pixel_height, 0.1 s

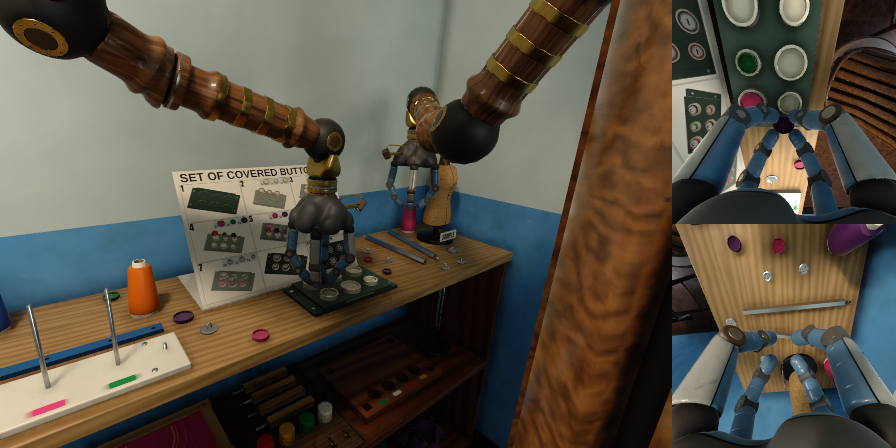R 233 232 1026, 0 100 0, 23 0 97, 36, tips 0 -28 179, 28 0 179, 0 28 179, -28 0 179. L -22 325 689, 0 100 -1, 99 0 -11, 28, tips 0 23 179, 24 0 179, 0 -24 179, -24 0 179. Base. Camera 392, 1 29 96, 100 -4 0

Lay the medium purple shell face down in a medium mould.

R410201160500500500501t500500500i500500500m500500500r500500500 L332266069501500500485t500497499i497500498m500503499r504500498 B500500500
